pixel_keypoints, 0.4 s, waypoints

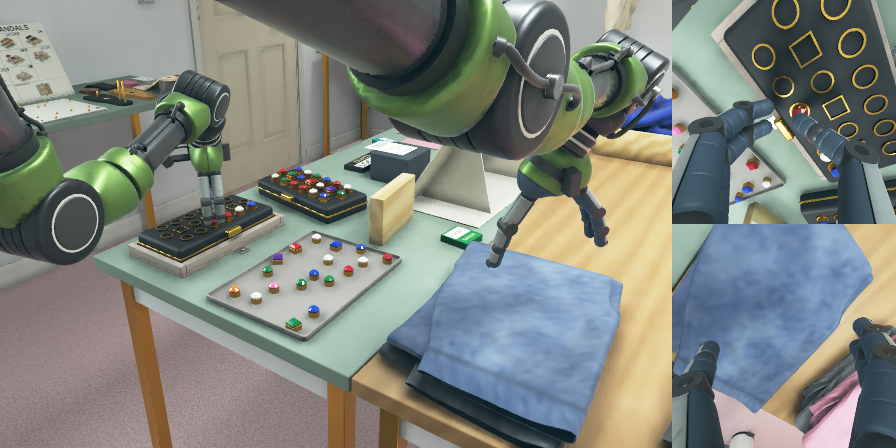R 282 28 750, 12 82 55, 97 -22 12, 126, tips 0 -75 146, 12 74 147, -12 74 147. L -232 -19 1052, 3 94 35, -26 -33 91, 18, tips 0 17 143, 12 -18 146, -12 -19 147. Camera 503, -1 -91 -42

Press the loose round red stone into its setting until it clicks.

R716412502657548502757511502 L375386488382475489383485482t500508504i500500500m500500500
